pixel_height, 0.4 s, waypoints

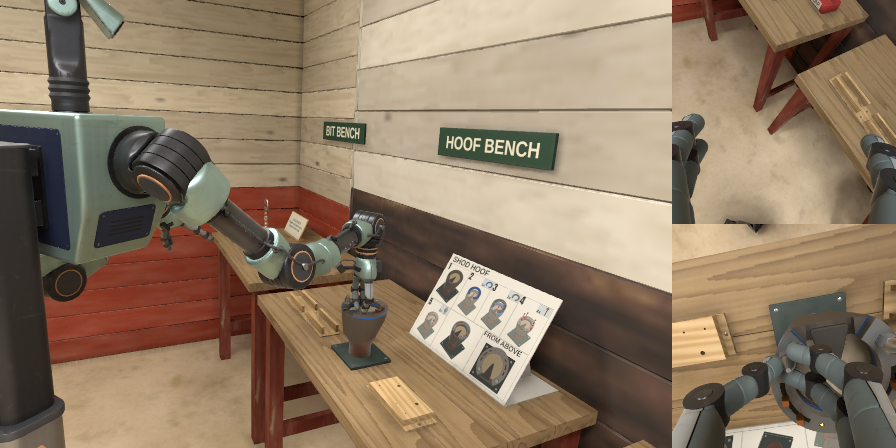R 96 498 1162, -1 100 0, -30 0 95, 0, tips 0 -9 144, 12 10 146, -12 7 146. L -455 395 1394, 33 75 58, 95 -25 -21, 126, tips 0 75 145, 12 -74 147, -12 -74 147. Base. Camera 675, 1 22 97, 100 -4 0

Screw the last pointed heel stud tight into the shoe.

R361306177500602499499t500520489i500483493m500485492 L188240280500500500499t500500500i500501500m500501500 B500500500
